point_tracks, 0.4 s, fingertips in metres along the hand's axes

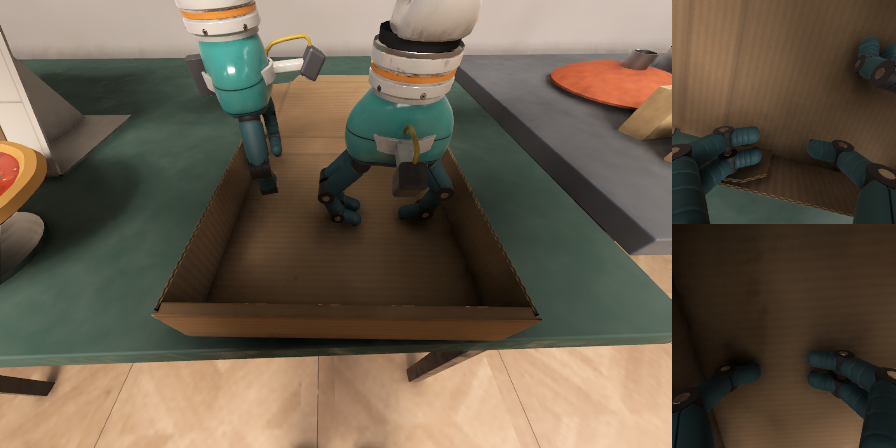R 53 -9 289, -1 64 77, -100 -2 1, 45, tips 0 -31 130, 12 30 130, -12 31 131. L -88 -73 314, 4 62 78, 21 76 -62, 44, tips 0 31 130, 12 -31 130, -12 -29 131. Base. Head 0 50. Camera 218, 0 -64 -76
0: (398.7, 121.8, 0.196)
1: (403.6, 216.5, 0.288)
2: (351.4, 215.4, 0.289)
3 thumb: (0.000, -0.031, 0.130)
4 index: (0.012, 0.030, 0.130)
5 middle: (-0.012, 0.031, 0.131)
10: (237.4, 66.6, 0.220)
11: (270.8, 184.5, 0.294)
12: (269.0, 155.0, 0.334)
13 thumb: (0.000, 0.031, 0.130)
14 index: (0.012, -0.031, 0.130)
15 middle: (-0.012, -0.029, 0.131)
base: (0.000, 0.000, 0.000)
head: (0.000, 0.871)

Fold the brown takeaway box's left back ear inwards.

0: (396.4, 131.1, 0.202)
1: (404.6, 221.3, 0.294)
2: (349.7, 220.4, 0.295)
3 thumb: (0.000, -0.032, 0.131)
4 index: (0.012, 0.034, 0.133)
5 middle: (-0.012, 0.034, 0.133)
10: (252.8, 43.6, 0.217)
11: (286.1, 167.0, 0.294)
12: (277.4, 139.5, 0.331)
13 thumb: (0.000, 0.032, 0.130)
15 middle: (-0.012, -0.030, 0.131)
